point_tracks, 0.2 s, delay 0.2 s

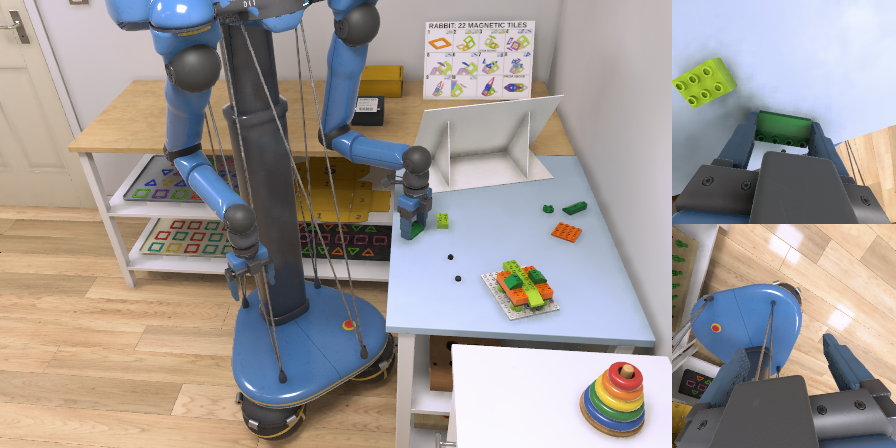R -219 166 1493, 5 80 60, -83 37 -42, 94. L 219 12 1588, 4 79 61, -67 47 -57, 63. Base. Camera 1756, -5 -80 -60
0: (245.6, 250.9, 1.420)
1: (271.0, 276.8, 1.517)
2: (232.6, 294.7, 1.469)
10: (414.4, 192.3, 1.515)
11: (403.8, 234.6, 1.565)
12: (421.3, 220.5, 1.612)
base: (0.000, 0.000, 0.000)

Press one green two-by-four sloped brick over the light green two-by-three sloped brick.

0: (245.5, 250.8, 1.420)
1: (271.0, 276.7, 1.517)
2: (232.6, 294.6, 1.469)
10: (415.8, 186.3, 1.500)
11: (406.3, 228.4, 1.552)
12: (421.8, 216.1, 1.593)
